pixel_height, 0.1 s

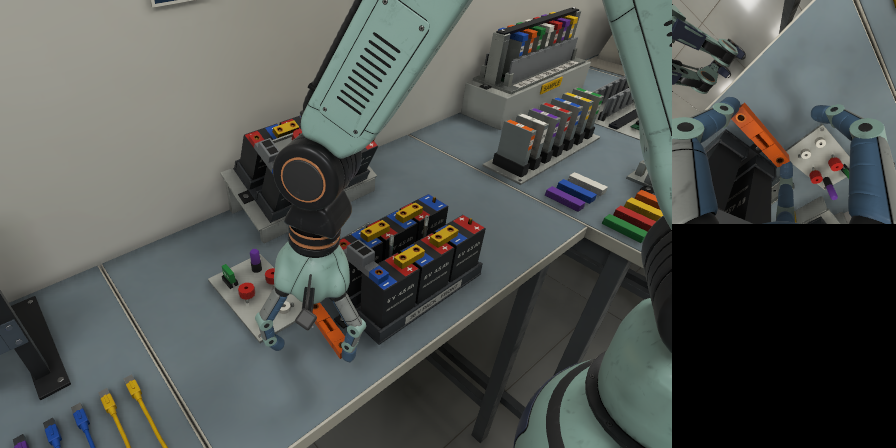R -42 508 416, -9 100 -5, -85 -5 53, 95, tips 0 -62 147, 37 21 146, -51 33 146. Base. Camera 584, -1 62 79, 100 1 0

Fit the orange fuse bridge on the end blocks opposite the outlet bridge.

R313298128499512499485t500512500i500500500m510483500
